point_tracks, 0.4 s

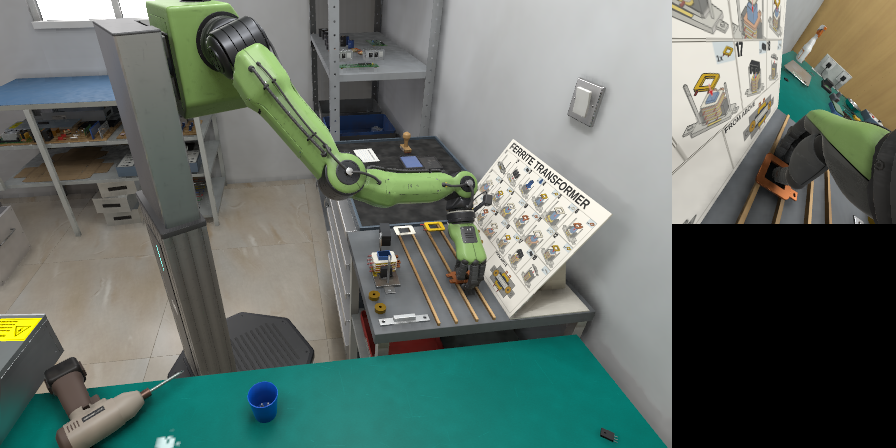R 309 133 993, -4 85 52, 14 52 -84, 15, tips 15 32 124, 24 62 125, 6 62 125, -10 40 66. Base. Camera 1519, -1 -84 -54
0: (475.8, 236.8, 0.931)
1: (462.0, 274.4, 1.008)
2: (468.0, 283.8, 0.979)
3: (0.015, 0.032, 0.124)
4: (0.024, 0.062, 0.125)
5: (0.006, 0.062, 0.125)
6: (-0.010, 0.040, 0.066)
base: (0.000, 0.000, 0.000)

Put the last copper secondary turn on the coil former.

0: (475.8, 236.8, 0.931)
1: (462.8, 275.8, 1.004)
2: (467.0, 282.3, 0.983)
3: (0.015, 0.038, 0.124)
4: (0.024, 0.058, 0.125)
5: (0.006, 0.055, 0.126)
